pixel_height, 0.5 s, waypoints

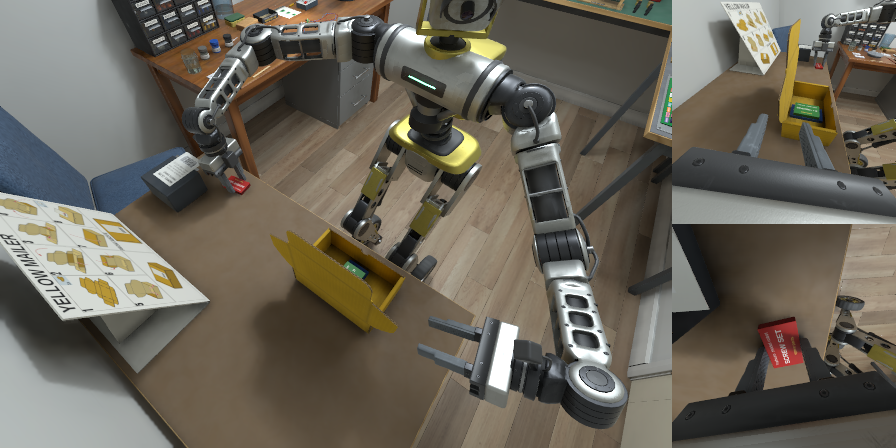R -294 673 605, 19 98 -9, 46 0 89, 44. L 163 522 126, -82 37 43, 51 14 85, 45. Base. Camera 691, 1 83 56, 100 -1 0

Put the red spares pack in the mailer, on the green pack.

R231172061500500500497 L430336169 B500500500
